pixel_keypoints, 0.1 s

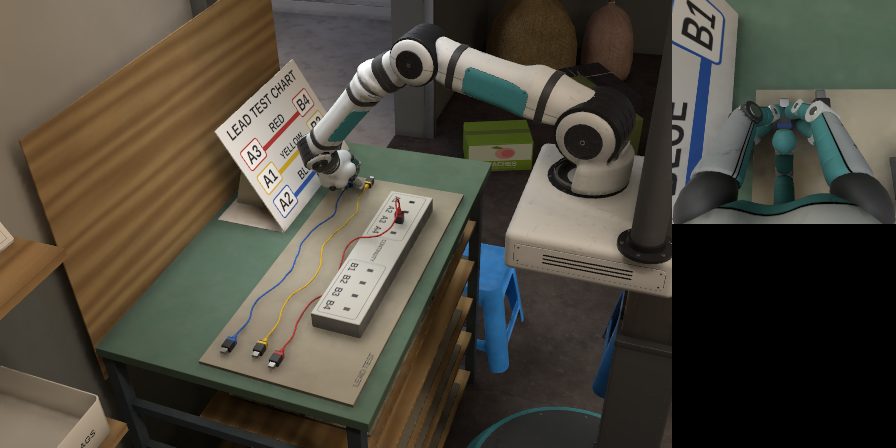R 32 -117 2037, 33 21 92, 34 88 -33, 24, tips 0 -14 147, 14 -4 147, 15 20 146, 13 -17 93, -23 -7 147. Base. Camera 1122, -8 -81 -58

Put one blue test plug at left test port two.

R496414500509425500514442501t500501500i496499499m500500500r500500501l500500501 B500500500
